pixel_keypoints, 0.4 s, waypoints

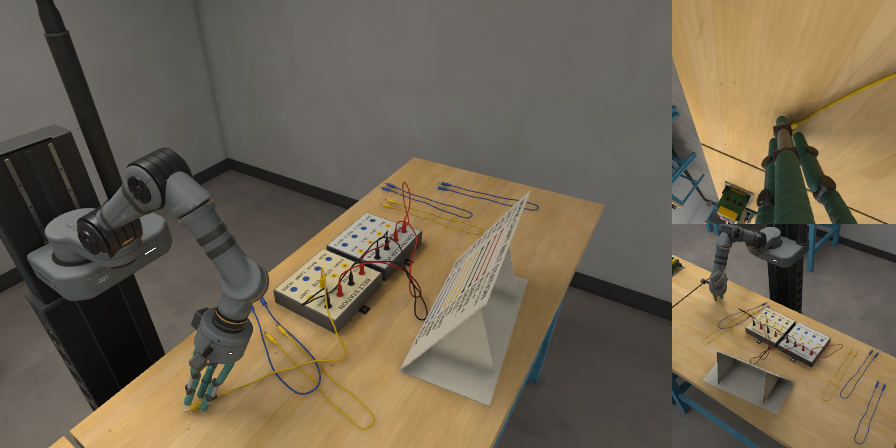R -281 357 940, -39 86 34, 82 15 55, 24. Base. Camera 832, -5 -83 -56

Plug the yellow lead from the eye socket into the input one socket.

R380695505358761511367761497 B500500500
